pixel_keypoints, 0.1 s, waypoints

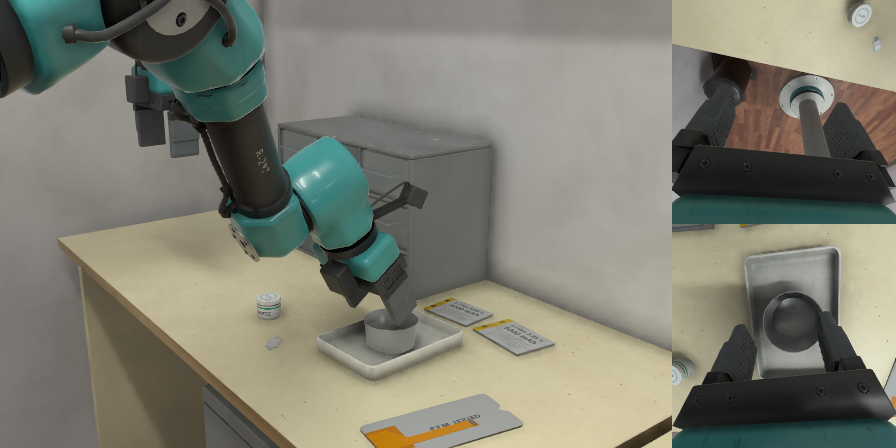R 54 94 905, 37 73 57, 69 20 -70, 66. L -234 -114 1010, 0 96 28, 61 22 -76, 94. Camera 414, -1 -96 -28

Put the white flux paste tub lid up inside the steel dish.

R414482563427567558471584580 L326245500
